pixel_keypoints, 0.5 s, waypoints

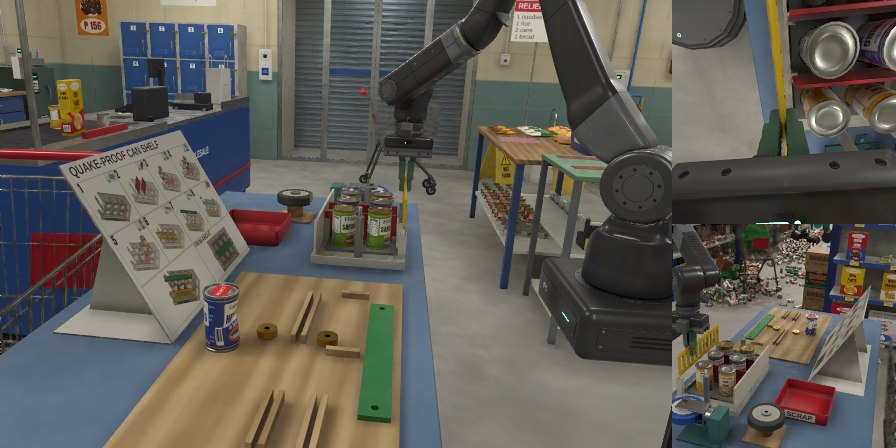R 166 -91 1279, -4 96 29, -99 -7 10, 5. Base. Camera 419, 4 -96 -29

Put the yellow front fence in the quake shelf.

R569392510570466509562465509 B500500500
